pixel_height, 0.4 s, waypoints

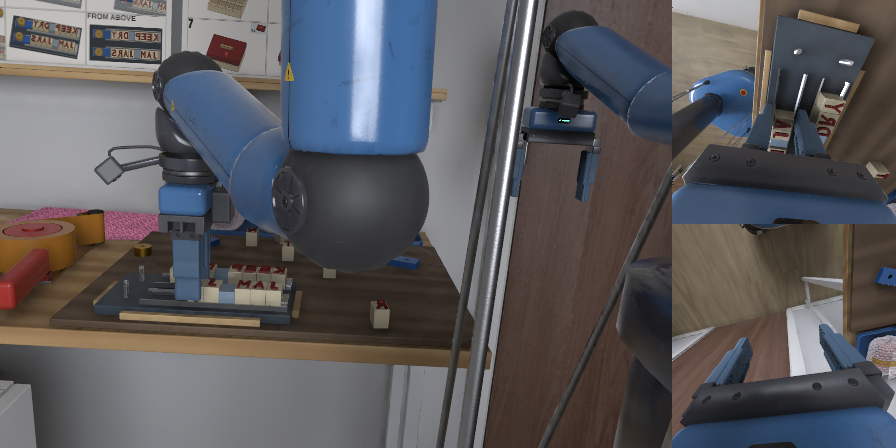R 335 151 853, 0 100 0, -100 0 6, 94. L -154 244 622, 0 100 1, 0 -1 100, 33. Base. Camera 288, 1 25 97, 100 -6 0

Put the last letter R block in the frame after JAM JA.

R547189137 L192278049500500500505 B500500500
